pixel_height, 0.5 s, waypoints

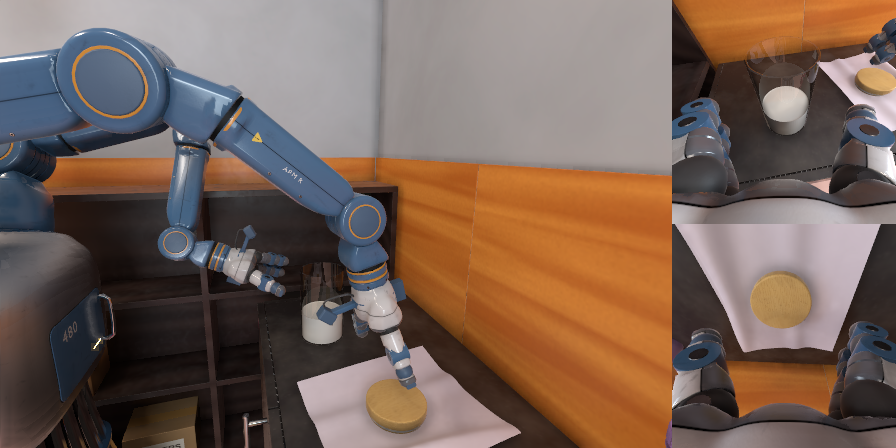R 79 305 480, 24 97 7, -27 0 96, 115, tips 0 -72 115, 16 71 117, -15 71 118. L -130 278 707, 92 37 12, 13 0 -99, 115, tips 0 72 116, 15 -71 117, -15 -70 117. Camera 429, 0 22 98, 100 0 0

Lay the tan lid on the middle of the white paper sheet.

R382335143500500501500t500500500i500500500m500500500 L276276151t500500500i500500500m500500501
